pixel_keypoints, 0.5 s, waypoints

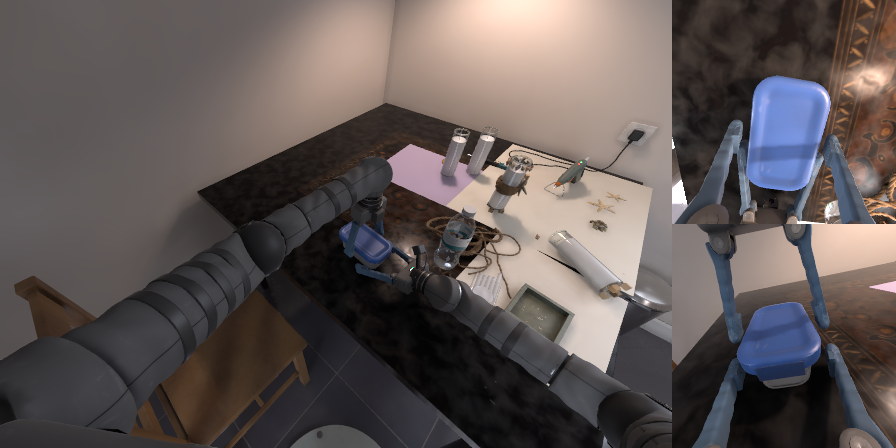R 122 103 811, -63 -29 72, 75 -47 47, 124. L 90 52 809, 0 70 71, 75 -47 47, 124. Camera 1429, 0 -71 -71

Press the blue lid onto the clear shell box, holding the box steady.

R580581470531575472561537475 L532470470545496477510533469
